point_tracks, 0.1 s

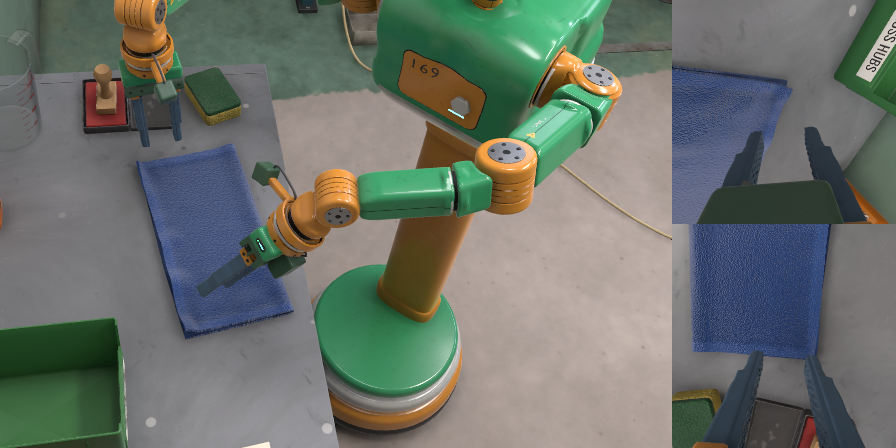R -262 -133 1221, -6 63 78, -94 22 -24, 36. L -156 78 1083, -69 47 55, -53 19 -83, 36. Camera 1910, 11 -58 -81
0: (150.2, 71.9, 1.128)
1: (178.5, 130.2, 1.228)
2: (141.0, 137.4, 1.214)
10: (276.1, 240.1, 1.017)
11: (203.4, 287.1, 1.060)
12: (231.1, 276.7, 1.107)

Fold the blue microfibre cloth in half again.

0: (151.3, 74.1, 1.125)
1: (181.0, 133.6, 1.224)
2: (140.4, 140.4, 1.210)
10: (277.3, 239.5, 1.017)
11: (204.2, 286.2, 1.060)
12: (235.4, 276.7, 1.109)
